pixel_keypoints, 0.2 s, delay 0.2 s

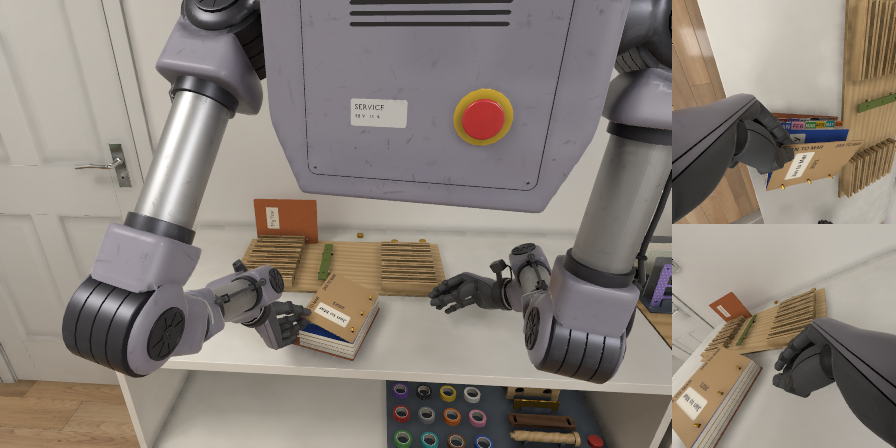R 221 166 992, -87 42 25, 12 -33 94, 4, tips 15 37 125, 21 57 125, 5 57 125, -12 57 122, -30 58 110. L -68 193 950, 82 -2 57, 36 -76 -54, 0, tips 15 -40 123, 21 -53 125, 5 -52 125, -12 -43 55, -28 -41 51. Base. Camera 690, -2 -89 -46

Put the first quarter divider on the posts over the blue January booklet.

R650579500t500500500i500500500m500499500r500500500l500500500 L415644500470628498465640501t500503500i500496500m500496500r500500500l500500500 B500500500
